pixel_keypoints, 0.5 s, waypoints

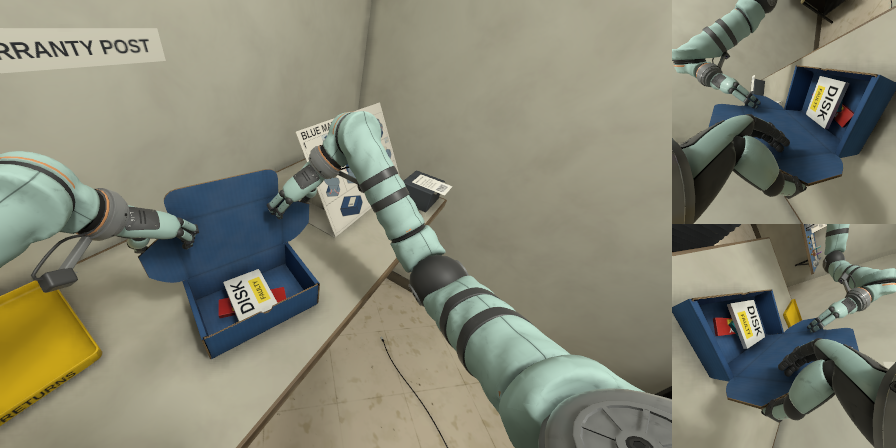R -94 -32 580, -33 43 84, -77 39 -50, 45, tips 10 10 104, 18 67 105, 4 68 105. L -286 38 467, -34 43 84, -86 22 -46, 45, tips 10 -10 104, 18 -67 105, 5 -68 105. Base. Head -28 30. Camera 522, 8 -78 -62

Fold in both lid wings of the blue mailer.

R464439468464484467437490478t506503500i500500500m499499500 L333490501326550500362524503t505498501i500501500m498500501 B500500500
